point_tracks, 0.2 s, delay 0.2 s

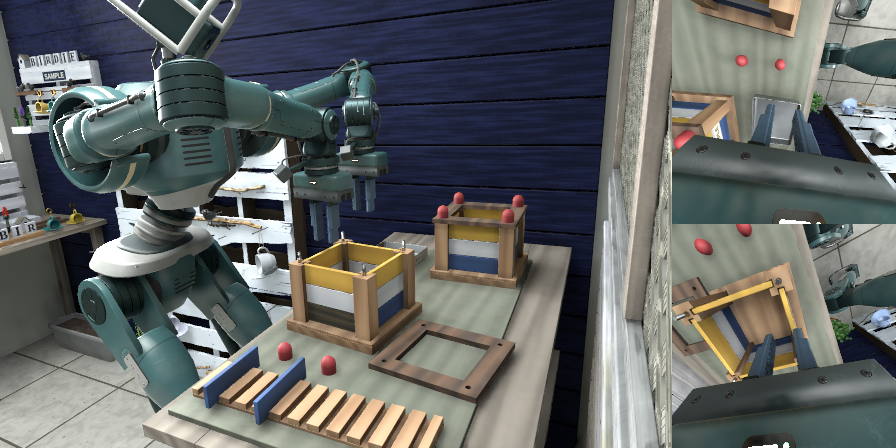R -19 21 944, 6 96 26, -76 -12 63, 26. L 63 -43 1121, 6 96 27, -81 -11 58, 26. Base. Camera 451, -6 -96 -27
0: (320.8, 172.3, 0.913)
1: (334.2, 235.6, 0.930)
2: (316.3, 232.3, 0.959)
10: (359.8, 151.9, 1.088)
11: (354.1, 203.4, 1.134)
12: (371.0, 205.2, 1.107)
base: (0.000, 0.000, 0.000)

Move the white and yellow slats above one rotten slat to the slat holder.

0: (317.3, 176.7, 0.928)
1: (331.2, 238.7, 0.946)
2: (312.6, 235.8, 0.973)
